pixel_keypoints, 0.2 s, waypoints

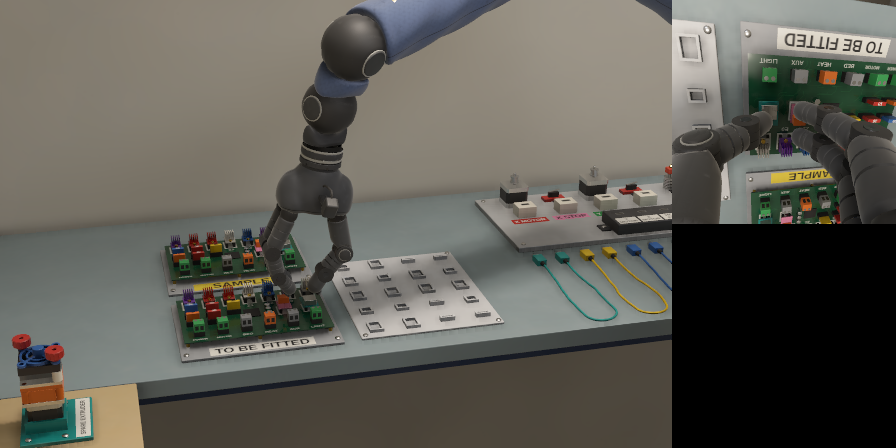R -52 79 1649, -16 92 35, -96 -7 -27, 20, tips 0 -24 179, 15 19 178, -15 19 178. Base. Camera 774, -1 -92 -39

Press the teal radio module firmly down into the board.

R475445492478560493449558492t500500498i500502500m500502500 B500500499
